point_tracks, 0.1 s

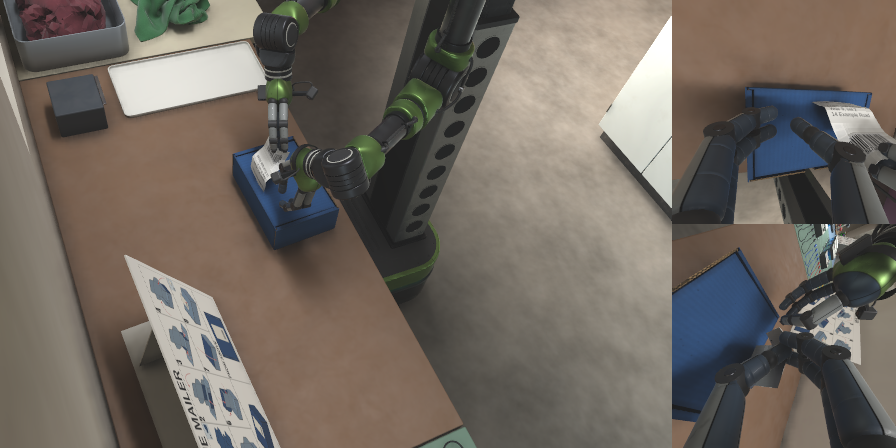R -122 -169 1386, 2 100 -10, 1 -10 -100, 0, tips 0 -1 142, 12 4 146, -12 4 145. L -106 -62 1364, -43 41 80, -38 -89 25, 14, tips 0 16 146, 12 -15 147, -12 -15 147. Base. Camera 1223, 14 -57 -81
0: (278.1, 90.3, 1.397)
1: (278.9, 145.6, 1.395)
2: (278.2, 143.6, 1.376)
3: (0.000, -0.001, 0.142)
4: (0.012, 0.004, 0.146)
5: (-0.012, 0.004, 0.145)
10: (307.5, 166.5, 1.267)
11: (282.3, 186.9, 1.368)
12: (288.1, 200.9, 1.360)
13: (0.000, 0.016, 0.146)
14: (0.012, -0.015, 0.147)
15: (-0.012, -0.015, 0.147)
base: (0.000, 0.000, 0.000)

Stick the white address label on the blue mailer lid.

0: (282.3, 94.1, 1.413)
1: (283.8, 148.9, 1.413)
2: (283.0, 147.0, 1.393)
3: (0.000, 0.012, 0.134)
4: (0.012, -0.008, 0.140)
5: (-0.012, -0.005, 0.141)
10: (307.3, 166.5, 1.267)
11: (282.1, 186.9, 1.368)
12: (287.9, 201.0, 1.360)
